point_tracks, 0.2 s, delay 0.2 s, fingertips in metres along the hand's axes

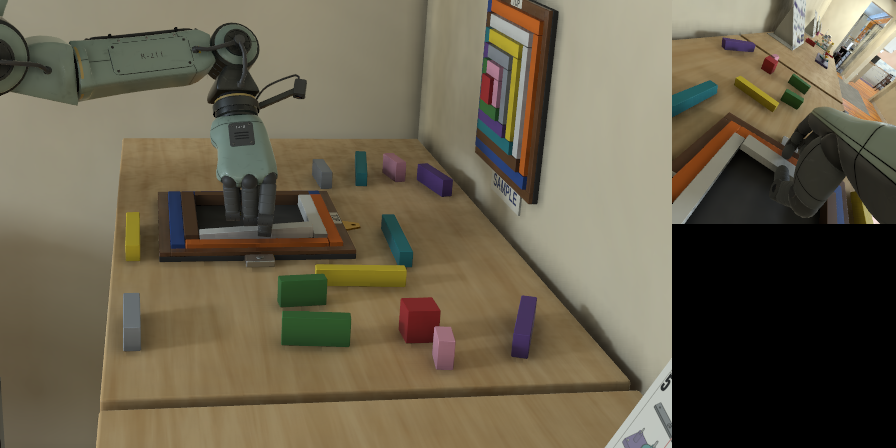R -105 11 1543, 4 92 38, 14 37 -92, 6, tips 23 37 129, 24 70 131, 8 54 76, -13 51 68. Base. Camera 542, 5 -94 -33
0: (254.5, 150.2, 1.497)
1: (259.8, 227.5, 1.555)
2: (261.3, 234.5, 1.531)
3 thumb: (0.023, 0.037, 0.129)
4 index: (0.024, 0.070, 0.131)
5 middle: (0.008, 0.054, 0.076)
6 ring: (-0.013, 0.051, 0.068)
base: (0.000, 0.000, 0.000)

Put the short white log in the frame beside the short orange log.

0: (253.4, 155.1, 1.499)
1: (259.4, 233.2, 1.553)
2: (260.5, 238.5, 1.535)
3 thumb: (0.023, 0.045, 0.126)
4 index: (0.026, 0.063, 0.127)
5 middle: (0.008, 0.053, 0.076)
